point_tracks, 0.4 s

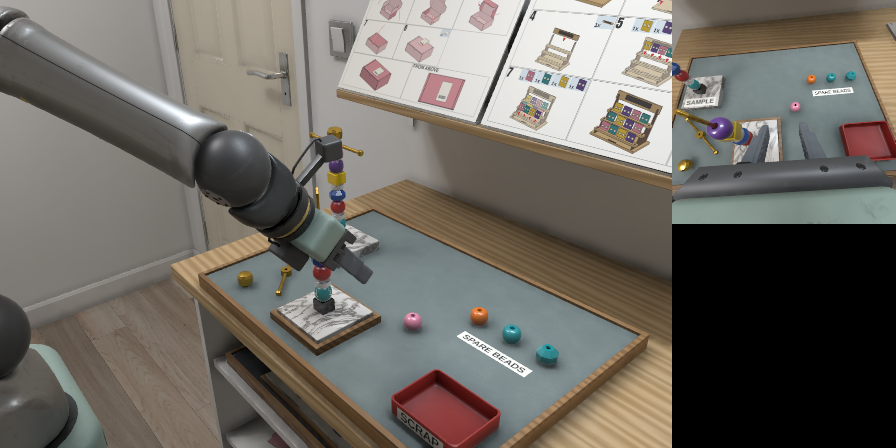R 17 52 749, 54 49 69, 62 33 -72, 42. Camera 525, -4 -90 -44
0: (292.1, 217.8, 0.666)
1: (333.1, 255.3, 0.771)
2: (363.8, 273.5, 0.727)

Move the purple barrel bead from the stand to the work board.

0: (239.6, 167.0, 0.666)
1: (287.3, 211.5, 0.771)
2: (315.3, 227.2, 0.727)
